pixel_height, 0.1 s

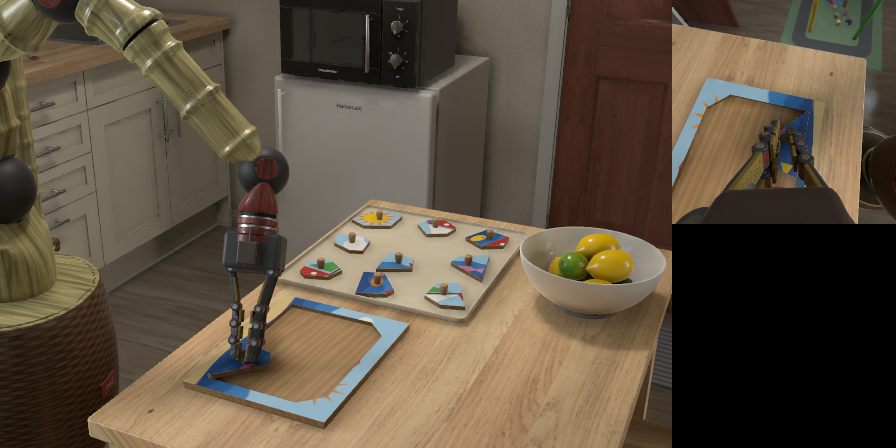R -142 700 1196, -10 89 -45, -98 -1 19, 13. Base. Camera 743, 0 38 92, 100 0 0

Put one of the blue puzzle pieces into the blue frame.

R243348041500500500487 B500500500
